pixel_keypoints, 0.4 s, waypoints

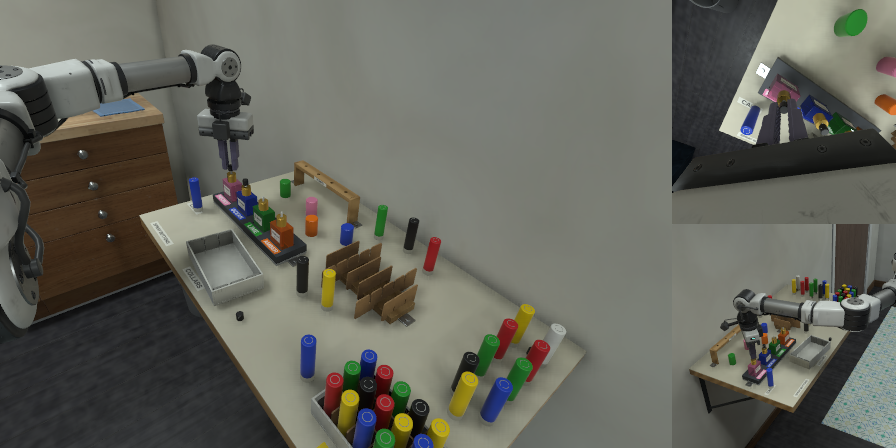R -250 -142 904, -6 83 56, 99 10 -3, 12. Base. Camera 521, 7 -82 -56

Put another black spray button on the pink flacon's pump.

R390345509391417508399418509
